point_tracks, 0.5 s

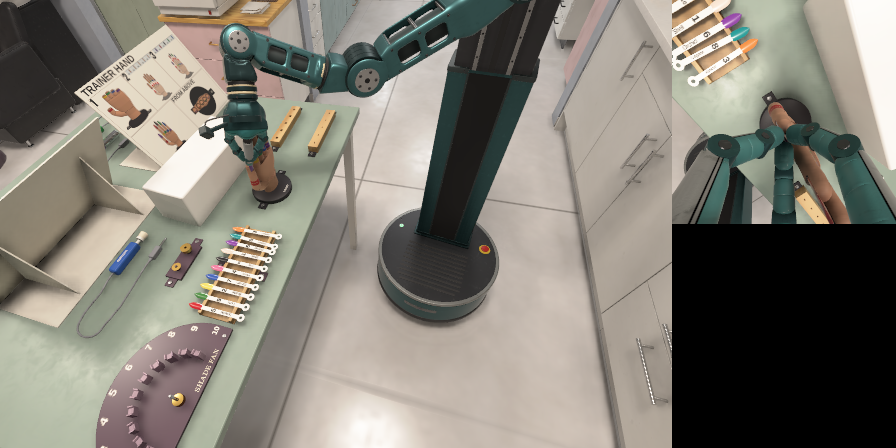R -209 -160 803, -15 56 82, -23 -82 52, 4, tips 0 -9 152, 10 6 153, -9 5 152. Base. Camera 1556, -7 -61 -79
0: (243.8, 115.2, 0.705)
1: (248.1, 159.9, 0.797)
2: (247.2, 152.7, 0.809)
3: (0.000, -0.009, 0.152)
4: (0.010, 0.006, 0.153)
5: (-0.009, 0.005, 0.152)
base: (0.000, 0.000, 0.000)

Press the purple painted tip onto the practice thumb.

0: (249.6, 105.7, 0.655)
1: (250.2, 156.0, 0.744)
2: (250.3, 143.8, 0.764)
3: (0.000, -0.017, 0.152)
4: (0.016, 0.009, 0.152)
5: (-0.014, 0.009, 0.152)
